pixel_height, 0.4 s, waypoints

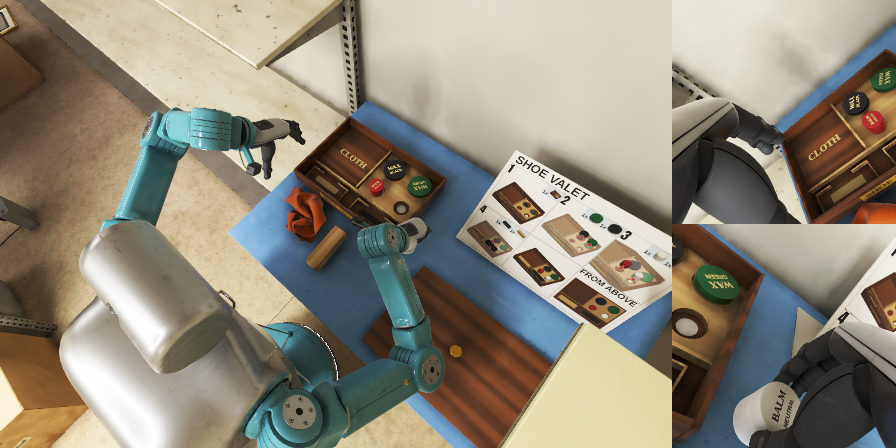R 93 883 334, 0 100 0, 84 0 54, 39, tips 15 20 124, 21 74 125, 4 74 125. L -195 661 472, 0 100 0, -62 0 -79, 96, tips 15 12 123, 21 -106 124, 4 -106 125. Base. Camera 987, -10 91 41, 99 11 0

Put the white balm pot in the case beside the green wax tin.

R404205117500500500485t501513497i500490498m500497498 L283156326500500500500
